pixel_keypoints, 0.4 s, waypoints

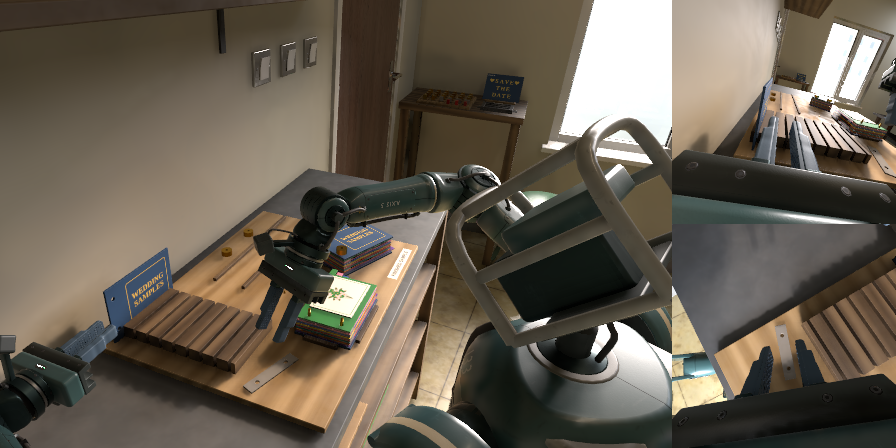R -102 166 787, -41 91 11, -75 -40 53, 30. L -375 174 791, 38 -46 80, 92 20 -33, 16. Base. Camera 625, 4 -88 -47

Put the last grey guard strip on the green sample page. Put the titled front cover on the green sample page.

R464550498447664499425641500 L201734513 B500500500
